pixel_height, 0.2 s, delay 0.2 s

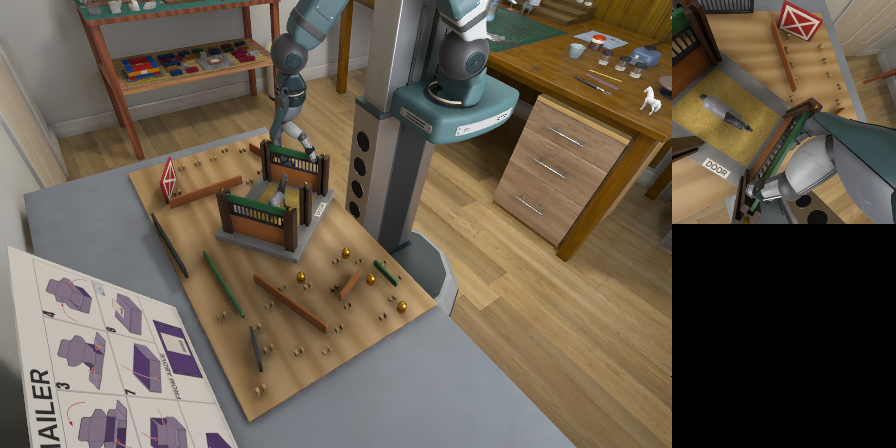R -49 548 766, 55 80 -25, -72 61 34, 71, tips 30 4 124, 21 91 125, 6 90 125. Base. Camera 653, 4 70 71, 100 -6 0

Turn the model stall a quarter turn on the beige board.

R295158104500476500501t485499501i503500500m500500500
